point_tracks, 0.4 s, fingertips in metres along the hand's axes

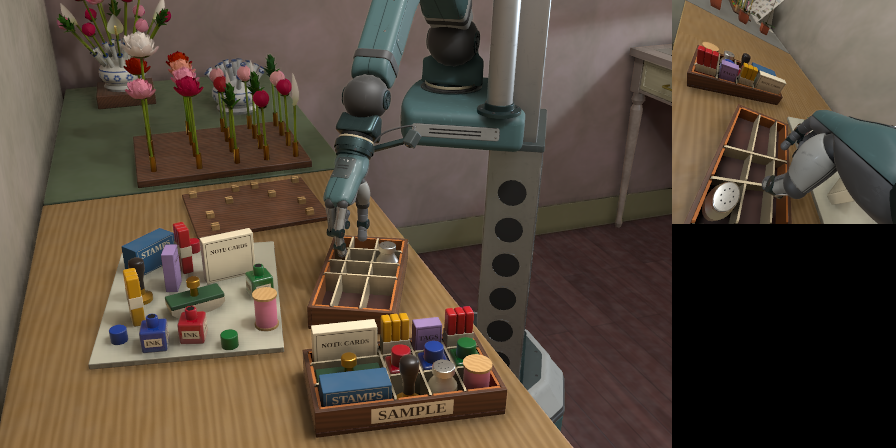R 26 28 1194, 12 92 37, -54 38 -76, 30, tips 15 16 124, 15 78 125, 6 44 73. Base. Camera 637, -2 -90 -44
0: (342.5, 170.0, 1.149)
1: (358.9, 234.2, 1.213)
2: (342.9, 246.4, 1.175)
3 thumb: (0.015, 0.016, 0.124)
4 index: (0.015, 0.078, 0.125)
5 middle: (0.006, 0.044, 0.073)
base: (0.000, 0.000, 0.000)

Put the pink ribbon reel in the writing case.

0: (288.7, 174.1, 1.126)
1: (315.9, 243.2, 1.171)
2: (292.0, 253.4, 1.140)
4 index: (0.016, 0.077, 0.125)
5 middle: (0.006, 0.043, 0.075)
